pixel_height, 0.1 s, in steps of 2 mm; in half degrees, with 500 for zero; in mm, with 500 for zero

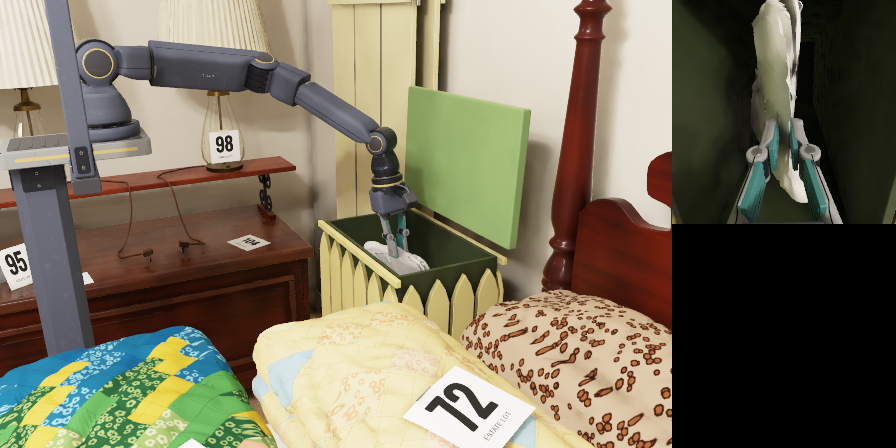R 118 480 1188, 15 99 -8, -91 11 -40, 11. Camera 1218, -1 33 94, 100 2 0

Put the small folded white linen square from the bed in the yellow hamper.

R397271342497500495495
